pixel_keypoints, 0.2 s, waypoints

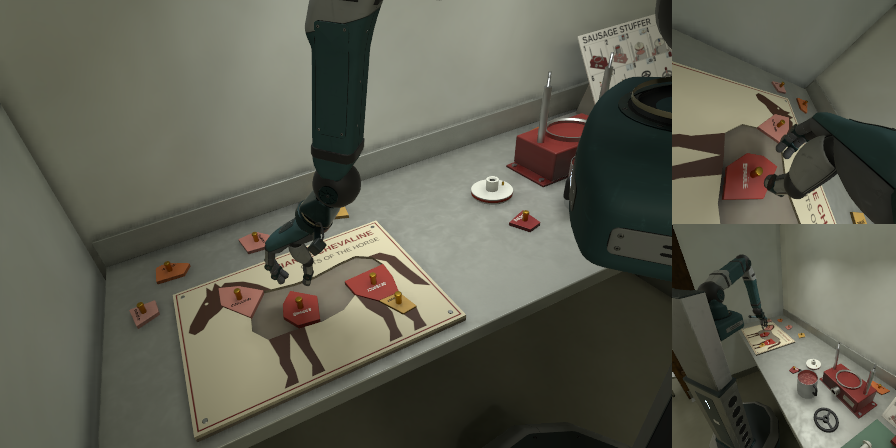R -80 101 833, 14 81 56, -92 -11 38, 35, tips 15 22 124, 23 72 125, 7 72 125. Base. Camera 637, -14 -81 -57

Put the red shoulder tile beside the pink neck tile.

R449538531471612532453607524t500508500i500493500m500491500 B500500500
